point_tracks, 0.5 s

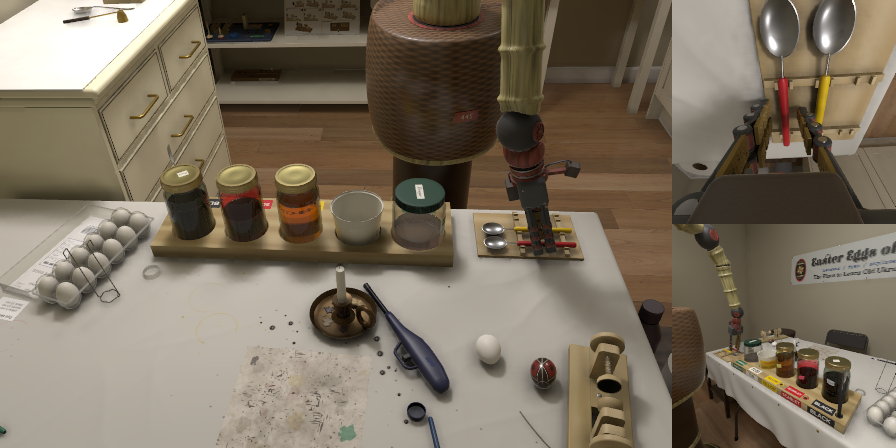R 439 31 1193, 36 74 57, 12 -64 76, 35. Camera 837, -6 -78 -63
0: (531.9, 194.0, 1.125)
1: (542.9, 246.1, 1.172)
2: (538.8, 229.2, 1.214)

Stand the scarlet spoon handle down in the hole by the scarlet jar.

0: (531.8, 194.0, 1.125)
1: (541.5, 240.5, 1.185)
2: (540.0, 234.3, 1.201)
